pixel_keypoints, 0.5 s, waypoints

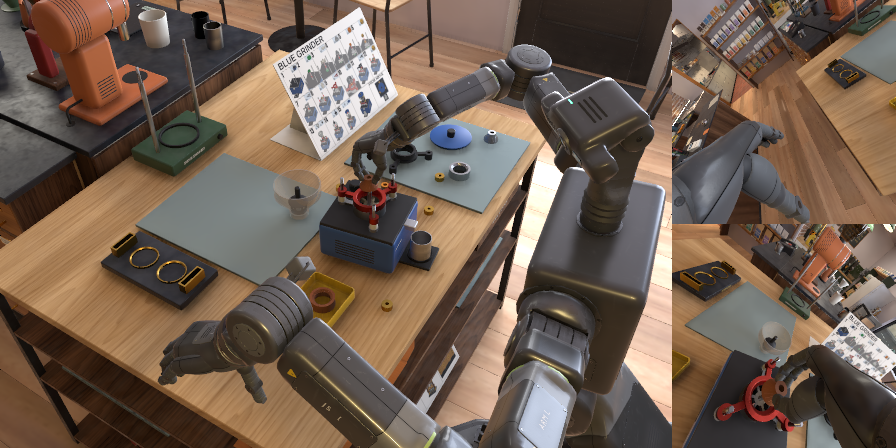R 77 -107 1485, 2 73 68, -79 -41 46, 15, tips 15 33 124, 24 63 125, 6 63 126, -10 41 58, -21 39 53. L -152 204 865, 2 73 68, 90 29 -34, 96, tips 15 12 123, 21 -106 124, 4 -106 125, -13 -107 122, -28 -104 102. Base. Camera 1142, -2 -73 -68

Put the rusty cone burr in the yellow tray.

R512400462518467467509463461t502518494i498491497m500490496r499502498l500502498 L370644499422753499349706500 B500500500
